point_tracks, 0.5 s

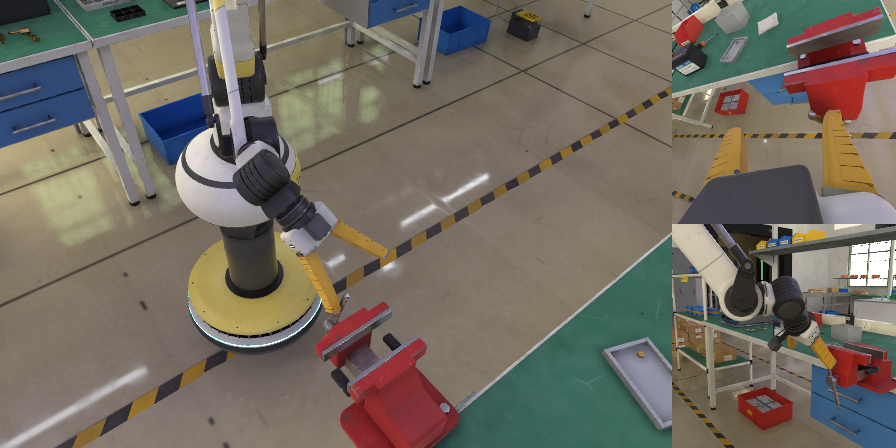R 45 108 907, 65 71 27, -62 70 -35, 111. Camera 1627, 2 -70 -71
0: (316.3, 236.4, 0.875)
1: (381.8, 257.0, 0.930)
2: (337.6, 311.1, 0.885)

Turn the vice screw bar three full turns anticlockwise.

0: (338.9, 250.4, 0.946)
1: (398.7, 268.1, 1.001)
2: (359.5, 319.3, 0.955)
